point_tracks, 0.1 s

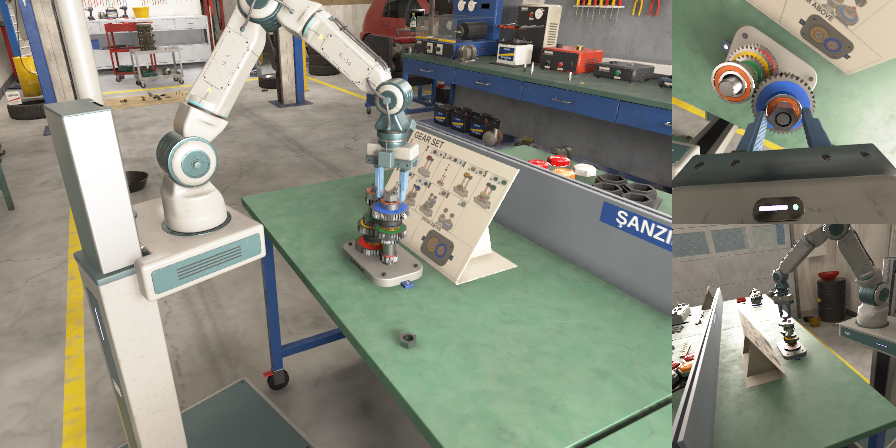R 128 -71 1162, 2 90 43, 88 19 -43, 45. Base. Camera 644, -2 -90 -43
0: (391.3, 142.7, 1.110)
1: (377.1, 190.4, 1.176)
2: (403.0, 194.8, 1.147)
base: (0.000, 0.000, 0.000)

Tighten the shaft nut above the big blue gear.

0: (391.4, 142.4, 1.110)
1: (376.1, 192.6, 1.162)
2: (404.0, 192.1, 1.161)
